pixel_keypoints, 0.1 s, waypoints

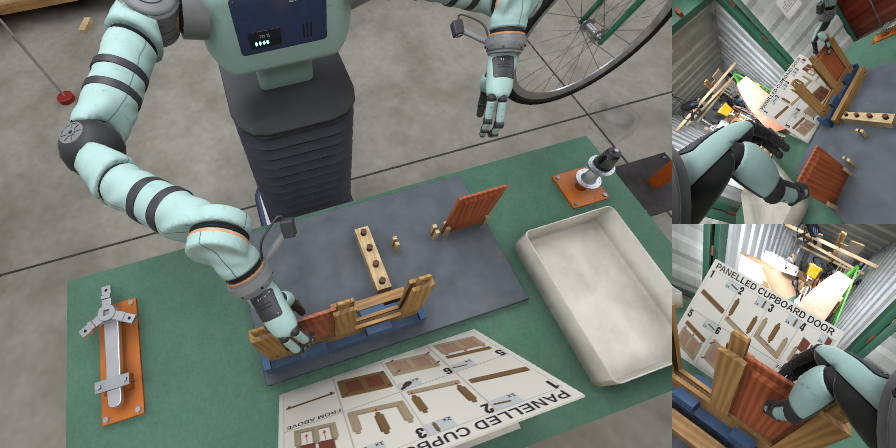R -50 156 608, 34 36 87, 30 83 -47, 29, tips 12 19 104, 18 60 105, 4 60 106. L 272 -189 715, 1 62 78, 5 -78 62, 45, tips 13 -10 105, 18 -69 105, 3 -68 105. Base. Camera 832, -2 -46 -89

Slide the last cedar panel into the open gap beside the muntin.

R427624481461620487471669483t500500500i500500500m500500500 L666263504643340499649369508t500495500i500505500m500505500 B500501500
